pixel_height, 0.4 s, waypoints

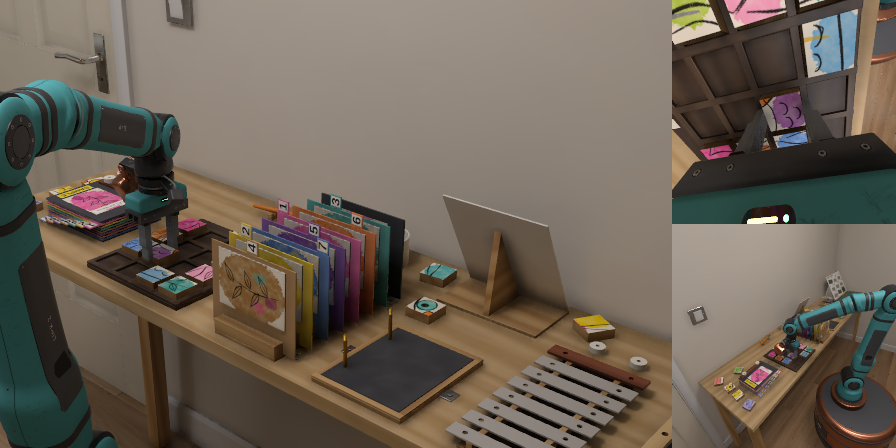R -332 782 1662, -1 100 -1, -66 -1 -75, 49. Camera 817, 0 40 92, 100 0 0

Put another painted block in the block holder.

R159250030501500500511
